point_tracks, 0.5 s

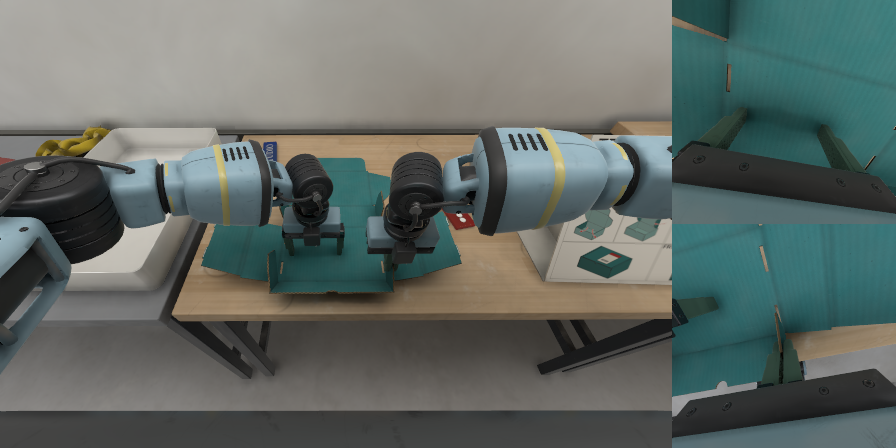R 109 80 518, 0 63 78, 100 -1 1, 2. L -48 59 607, 0 64 77, 100 -1 1, 99. Base. Head 0 50. Camera 1317, 0 -64 -77
0: (402.1, 225.7, 0.424)
1: (384.4, 263.3, 0.517)
2: (395.6, 263.2, 0.518)
10: (310.8, 214.2, 0.514)
11: (340.2, 248.1, 0.608)
12: (288.7, 248.9, 0.606)
base: (0.000, 0.000, 0.000)
head: (-0.001, 0.873)

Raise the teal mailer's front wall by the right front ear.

0: (389.5, 195.3, 0.509)
1: (381.0, 250.7, 0.551)
2: (391.0, 250.6, 0.551)
10: (310.7, 217.7, 0.522)
11: (339.8, 251.1, 0.614)
12: (288.8, 251.6, 0.613)
